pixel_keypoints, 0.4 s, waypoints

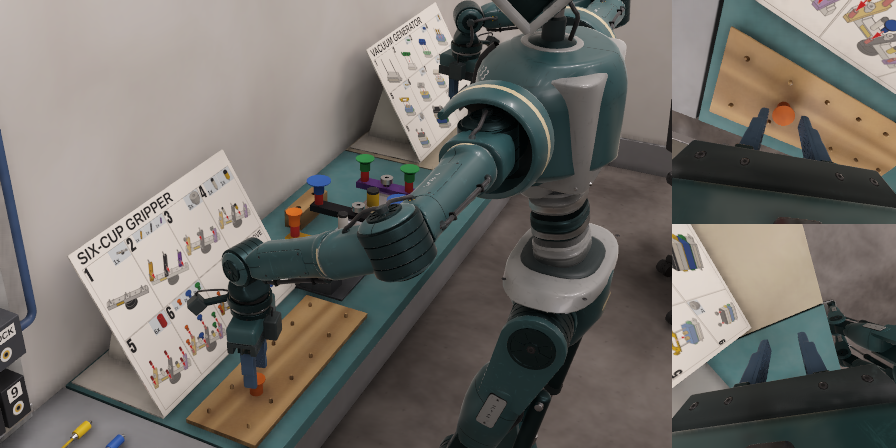R 291 -272 2158, 1 86 51, 79 30 -53, 39. L -130 237 1522, 2 86 51, 23 -50 84, 42. Base. Camera 1027, 0 -86 -50

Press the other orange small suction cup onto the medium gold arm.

R628248500 L415640506425712506413748506
